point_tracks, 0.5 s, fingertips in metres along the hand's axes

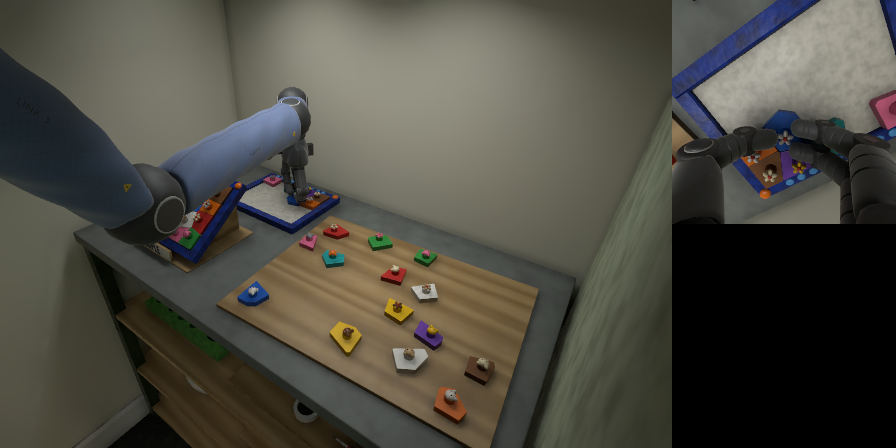R -110 -78 1114, -1 84 55, -33 -52 79, 13, tips 0 -19 159, 15 17 160, -15 17 160. Base. Camera 563, 2 -84 -54
0: (294.2, 156.2, 1.049)
1: (297.6, 198.3, 1.101)
2: (294.6, 192.8, 1.128)
3 thumb: (0.000, -0.019, 0.159)
4 index: (0.015, 0.017, 0.160)
5 middle: (-0.015, 0.017, 0.160)
base: (0.000, 0.000, 0.000)

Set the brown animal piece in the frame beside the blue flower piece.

0: (296.3, 147.9, 1.022)
1: (299.9, 191.6, 1.074)
2: (296.9, 186.2, 1.100)
3 thumb: (0.000, -0.019, 0.158)
